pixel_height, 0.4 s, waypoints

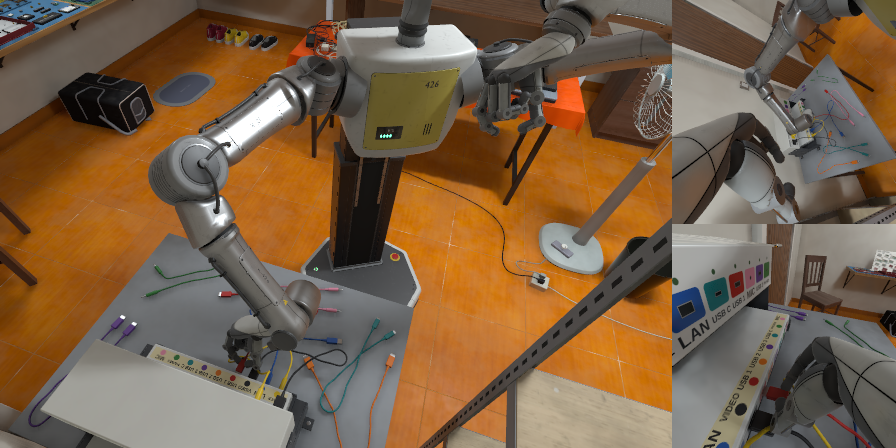R -174 866 313, -12 89 -43, -92 6 39, 2, tips 18 38 122, 19 64 123, 7 48 68, -11 46 61. L 301 356 513, 11 86 -49, 99 -8 8, 17, tips 16 -27 122, 17 -74 123, 7 -47 80, -11 -44 71. Base. Camera 923, 3 76 65, 100 -4 0

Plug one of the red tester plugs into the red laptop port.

R241368054493501502498t504530485i506472482m500499501r500500499 L508133567501501500501t500500500i500500500m500499500r500500500 B500500500
